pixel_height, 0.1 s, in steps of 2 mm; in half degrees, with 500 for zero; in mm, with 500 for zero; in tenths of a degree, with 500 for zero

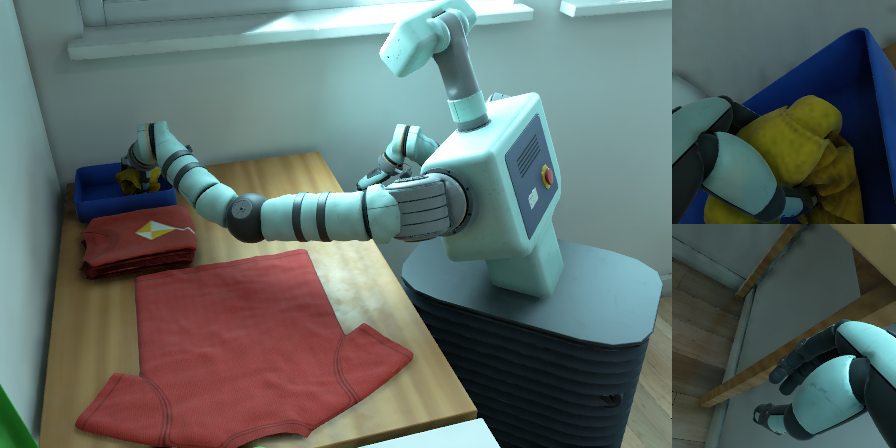R 89 863 1443, 10 99 -5, -98 10 14, 19, tips 13 24 105, 18 56 105, 4 55 105. L -449 728 1312, -12 99 11, 74 17 -65, 21, tips 13 -17 105, 18 -52 105, 4 -51 105. Base. Camera 1536, 0 53 85, 100 0 0

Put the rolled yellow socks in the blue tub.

R371208337500500500499t500500500i500500500m500500500 L135189400500500502499t500499500i500501500m500501500 B500500500
